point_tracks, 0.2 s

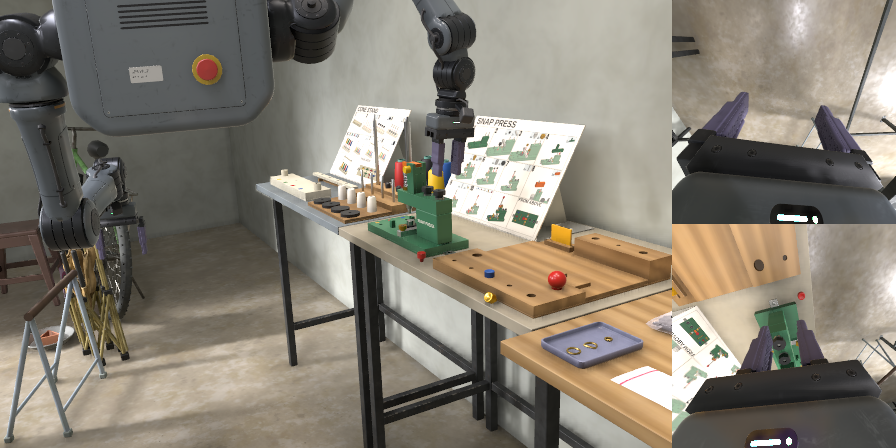R 244 -120 1355, -2 95 31, -93 10 -35, 36. L -549 70 1588, 7 96 26, -98 12 -16, 94. Base. Camera 1268, -7 -96 -26
0: (449.8, 113.8, 1.318)
1: (456.7, 167.6, 1.365)
2: (434.5, 169.4, 1.346)
10: (114.7, 205.1, 1.557)
11: (99.5, 252.9, 1.579)
12: (145.2, 247.4, 1.597)
base: (0.000, 0.000, 0.000)

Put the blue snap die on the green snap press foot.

0: (460.8, 134.2, 1.279)
1: (467.3, 188.4, 1.329)
2: (444.8, 190.8, 1.309)
10: (114.8, 205.2, 1.557)
11: (99.6, 253.0, 1.579)
12: (145.3, 247.5, 1.597)
